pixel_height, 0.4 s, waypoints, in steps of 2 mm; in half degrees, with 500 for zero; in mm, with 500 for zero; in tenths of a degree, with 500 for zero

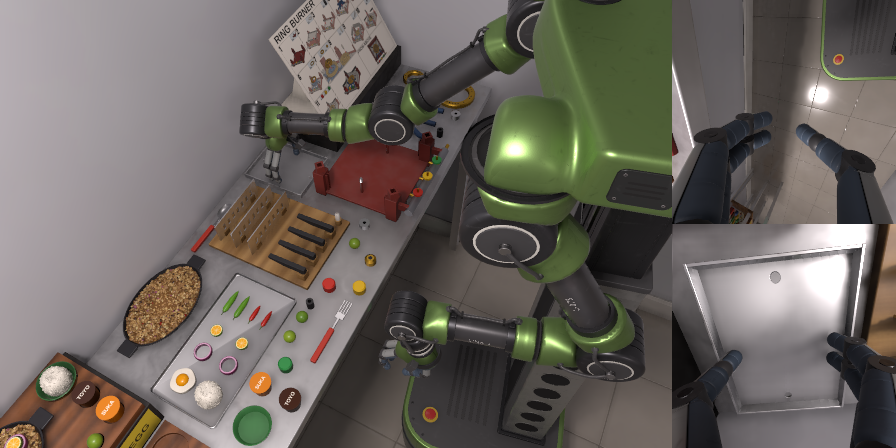R -246 1136 1062, 0 100 0, -49 0 -87, 94, tips 0 -56 146, 12 55 147, -12 55 147. L 31 1181 477, -33 93 13, 83 35 -42, 26, tips 0 22 145, 12 -21 146, -12 -21 146. Base. Camera 2011, -7 80 59, 100 9 0

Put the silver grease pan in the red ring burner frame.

R285165434500500500501t500500500i500500500m500500500 L398365415500500500501t500500500i500499500m500499500 B500500500
